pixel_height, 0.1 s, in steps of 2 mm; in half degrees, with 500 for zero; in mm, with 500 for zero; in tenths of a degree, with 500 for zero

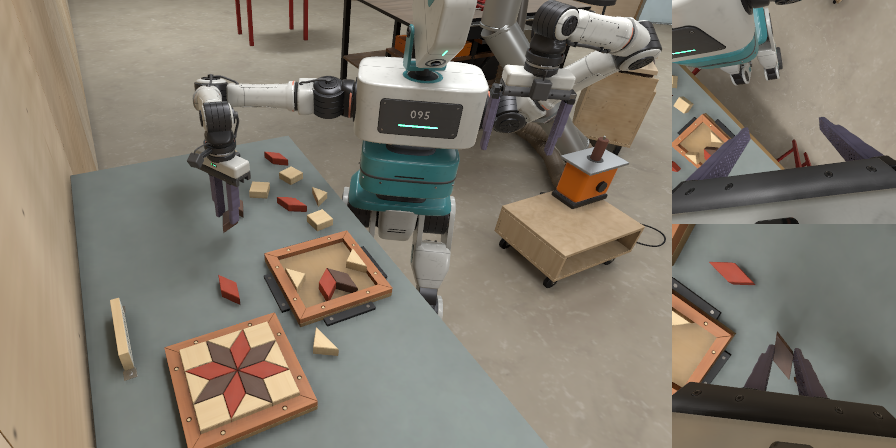R -235 709 927, -1 100 0, -83 -1 56, 35. L 415 485 916, 0 100 0, 100 0 -9, 128. Base. Camera 1657, 3 62 79, 100 -4 0

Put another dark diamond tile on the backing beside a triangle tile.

R250219474500513499490 L516145586500500500500 B500500500
